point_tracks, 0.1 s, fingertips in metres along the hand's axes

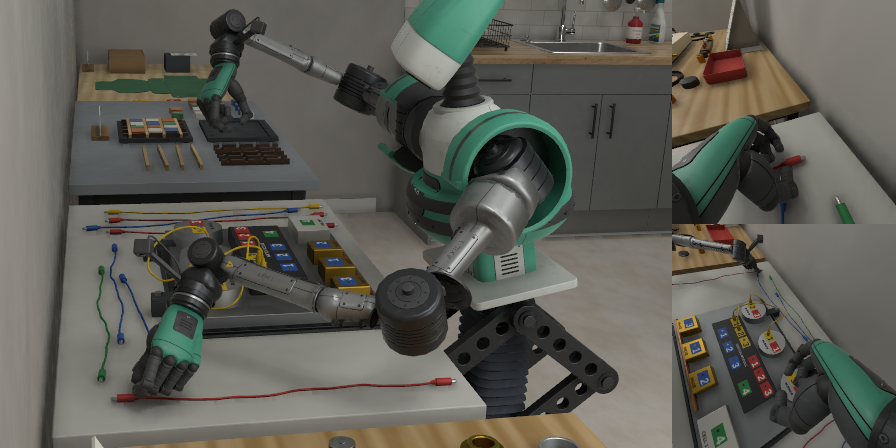R -196 -188 2042, 39 89 22, -60 43 -68, 11, tips 17 28 107, 17 66 108, 6 43 74, -10 40 66, -21 39 60. L -291 240 1468, -56 82 14, -20 -29 94, 11, tips 17 -28 107, 18 -66 108, 6 -43 74, -10 -40 66, -21 -39 59. Base. Camera 680, 4 -96 -29
0: (211.8, 73.7, 2.016)
1: (242.0, 126.3, 2.052)
2: (231.7, 132.1, 2.031)
3 thumb: (0.017, 0.028, 0.107)
4 index: (0.017, 0.066, 0.108)
5 middle: (0.006, 0.043, 0.074)
6 ring: (-0.010, 0.040, 0.066)
7 little: (-0.021, 0.039, 0.060)
10: (177.6, 322.4, 1.451)
11: (132.8, 384.7, 1.482)
12: (133.1, 394.4, 1.453)
13 thumb: (0.017, -0.028, 0.107)
14 index: (0.018, -0.066, 0.108)
15 middle: (0.006, -0.043, 0.074)
16 ring: (-0.010, -0.040, 0.066)
17 little: (-0.021, -0.039, 0.059)
base: (0.000, 0.000, 0.000)

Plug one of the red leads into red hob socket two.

0: (211.8, 73.7, 2.015)
1: (242.0, 126.3, 2.052)
2: (231.7, 132.0, 2.031)
5 middle: (0.006, 0.044, 0.074)
7 little: (-0.021, 0.039, 0.059)
10: (176.9, 322.5, 1.451)
11: (132.1, 384.8, 1.482)
12: (132.4, 394.6, 1.452)
14 index: (0.017, -0.066, 0.108)
16 ring: (-0.010, -0.041, 0.066)
